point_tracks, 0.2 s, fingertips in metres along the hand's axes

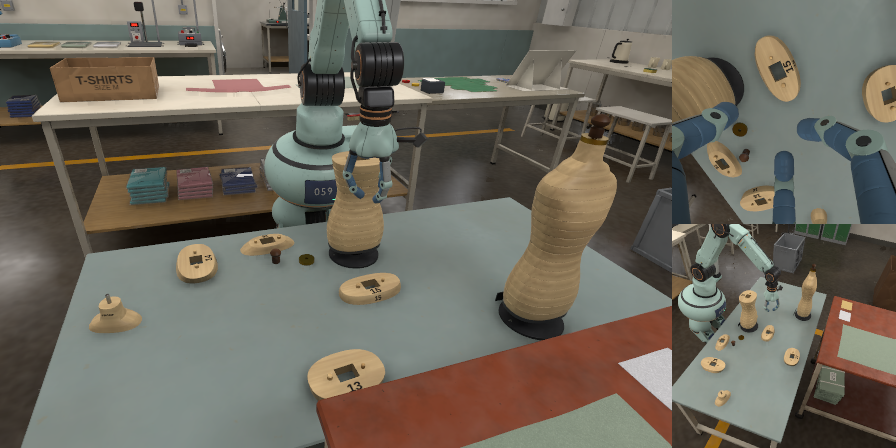R 73 -66 845, -1 85 53, -53 44 -72, 46, tips 0 -51 147, 18 11 147, -18 11 146. Base. Camera 635, 3 -87 -49
0: (373.3, 135.6, 0.782)
1: (377.3, 185.2, 0.869)
2: (362.5, 197.4, 0.821)
3 thumb: (0.000, -0.051, 0.147)
4 index: (0.018, 0.011, 0.147)
5 middle: (-0.018, 0.011, 0.146)
base: (0.000, 0.000, 0.000)

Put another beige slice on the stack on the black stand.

0: (370.4, 151.1, 0.767)
1: (379.3, 202.3, 0.846)
2: (355.9, 212.2, 0.809)
3 thumb: (0.000, -0.052, 0.146)
4 index: (0.019, 0.011, 0.146)
